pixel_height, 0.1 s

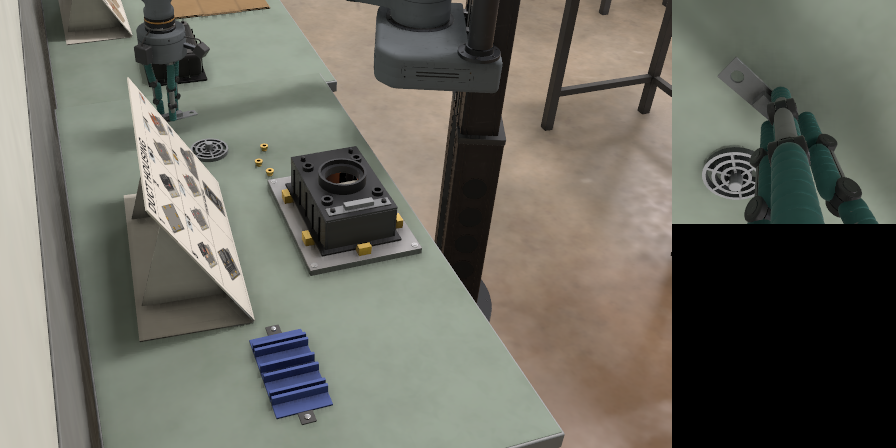R -350 944 1618, 0 100 -1, -51 1 86, 22. Base. Camera 998, 1 61 79, 100 -2 0

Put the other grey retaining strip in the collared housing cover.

R182104082501503499490 B500500500
